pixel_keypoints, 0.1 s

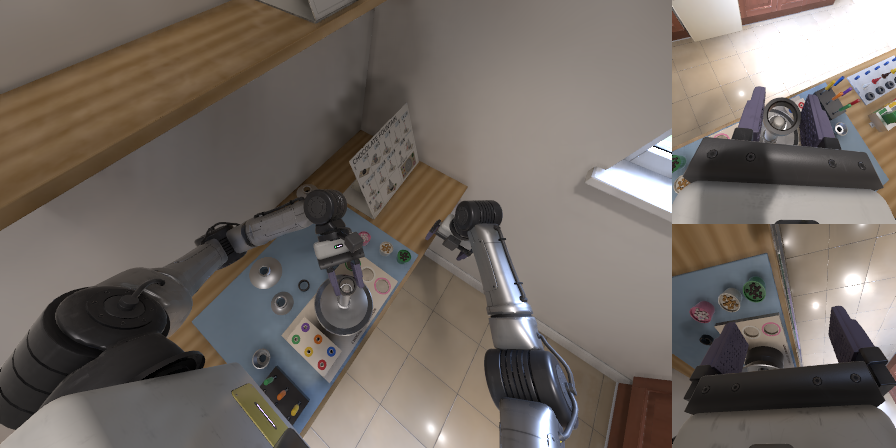R 335 61 683, 0 47 88, 77 57 -30, 94. L 24 129 480, 27 96 1, -95 26 -14, 41. Base. Camera 1663, 0 -47 -88

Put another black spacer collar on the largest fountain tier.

L496510511499595512522584509 B500500500
